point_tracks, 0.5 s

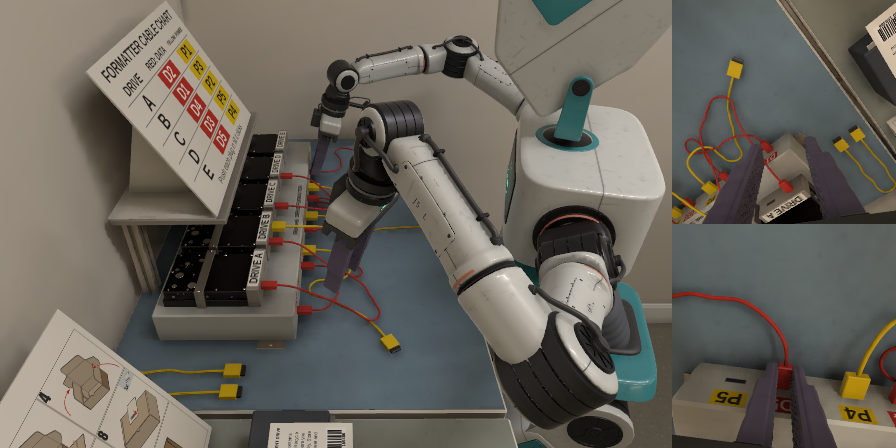R -52 -146 1346, -26 77 58, -2 60 -80, 14. L 10 71 762, -20 70 69, -53 52 -68, 44. Base. Camera 722, -1 -80 -60
0: (326.8, 127.4, 1.276)
1: (315.6, 164.3, 1.359)
2: (315.0, 170.8, 1.332)
10: (360.6, 213.9, 0.679)
11: (330.1, 283.6, 0.740)
12: (352.3, 258.8, 0.783)
base: (0.000, 0.000, 0.000)

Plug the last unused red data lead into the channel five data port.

0: (327.7, 127.2, 1.276)
1: (317.2, 161.5, 1.371)
2: (316.1, 173.8, 1.320)
10: (361.3, 213.8, 0.679)
11: (330.6, 283.6, 0.740)
12: (352.8, 258.8, 0.783)
base: (0.000, 0.000, -0.001)
